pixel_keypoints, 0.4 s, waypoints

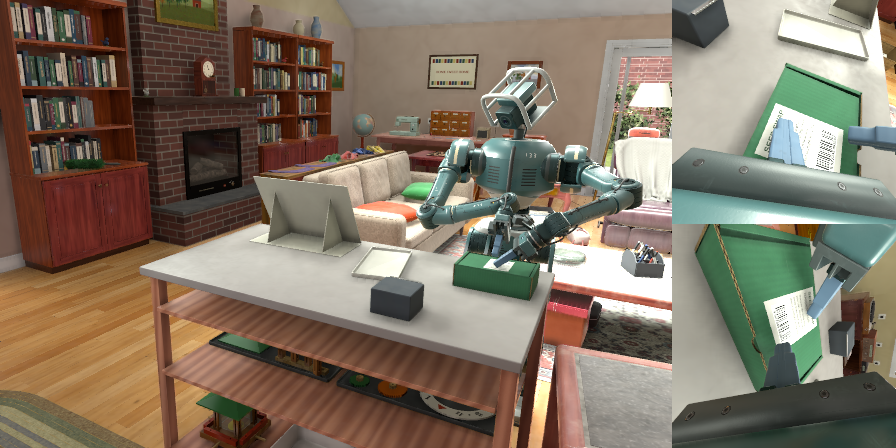R 532 95 1680, -38 80 -46, -31 -58 -76, 0. L 509 123 1584, -71 58 41, 33 -24 91, 0. Base. Camera 608, 2 -97 -26

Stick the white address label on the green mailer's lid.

R661473510654523521651505499 L699512497666540509666549486 B500500500
